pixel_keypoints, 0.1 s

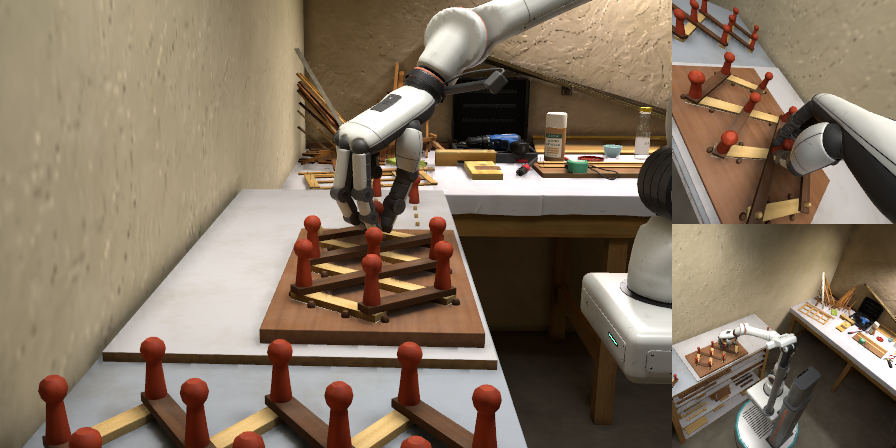R 59 -5 1128, -4 97 24, -89 7 -44, 4, tips 21 53 176, 34 78 178, 8 80 178, -15 61 79, -31 60 72. Base. Camera 363, -1 -97 -25

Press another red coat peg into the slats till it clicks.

R545370500546493499535495501t504526490i497486494m500487494r500500499l501500500 B500500500
